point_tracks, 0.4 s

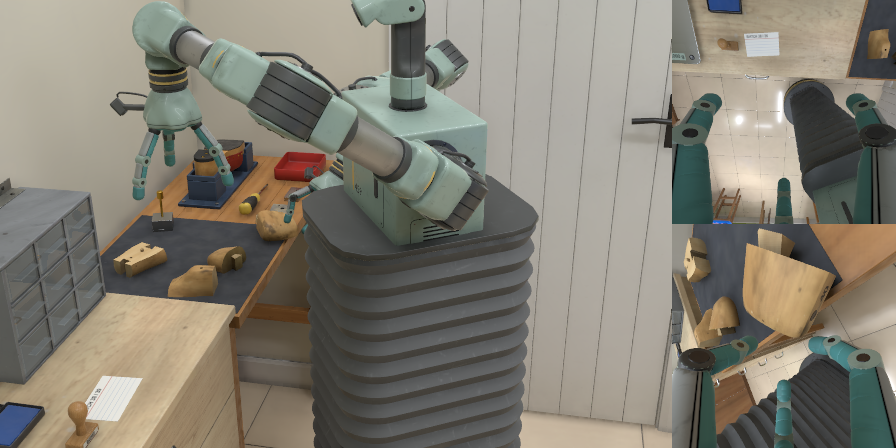R -80 8 2238, -57 82 5, 79 53 31, 64, tips 0 -41 147, 34 20 147, -34 20 147. L -256 -78 1514, 3 90 43, -33 -39 86, 142, tips 0 82 147, 71 -41 147, -71 -41 147. Base. Camera 1001, -3 -90 -43
0: (330.2, 185.6, 2.233)
1: (287.7, 217.2, 2.225)
2: (315.7, 235.7, 2.251)
3: (0.000, -0.041, 0.147)
4: (0.034, 0.020, 0.147)
5: (-0.034, 0.020, 0.147)
10: (170.3, 104.3, 1.463)
11: (169.0, 158.3, 1.584)
12: (187.6, 193.1, 1.445)
13: (0.000, 0.082, 0.147)
14: (0.071, -0.041, 0.147)
15: (-0.071, -0.041, 0.147)
base: (0.000, 0.000, 0.000)

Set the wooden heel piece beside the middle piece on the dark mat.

0: (332.1, 195.7, 2.245)
1: (286.8, 223.0, 2.231)
2: (314.4, 245.1, 2.259)
3: (0.000, -0.043, 0.147)
4: (0.037, 0.021, 0.147)
5: (-0.037, 0.021, 0.147)
10: (170.3, 104.4, 1.463)
11: (168.9, 158.3, 1.583)
12: (187.6, 193.2, 1.444)
